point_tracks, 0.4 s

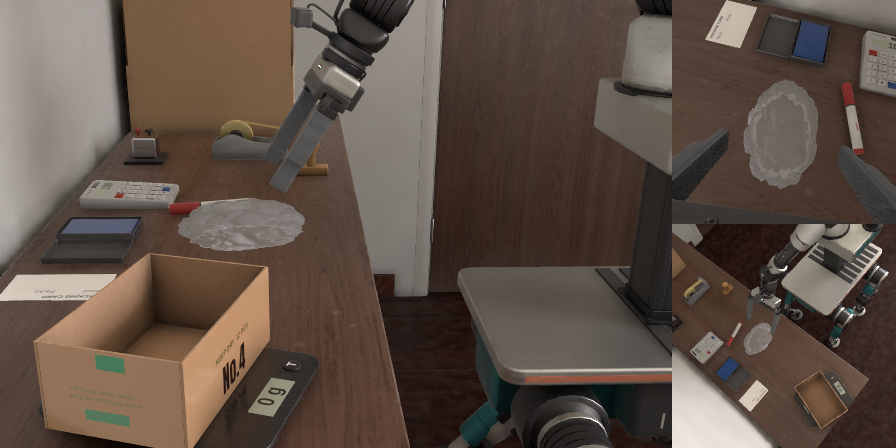R -83 -81 1105, -54 82 21, -15 -34 93, 128. Camera 1210, 1 -94 -34
0: (321.5, 94.2, 1.079)
1: (280.8, 181.2, 1.036)
2: (272.8, 152.8, 1.173)

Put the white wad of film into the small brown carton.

0: (303.5, 122.8, 1.090)
1: (264.5, 210.7, 1.046)
2: (256.3, 179.2, 1.183)
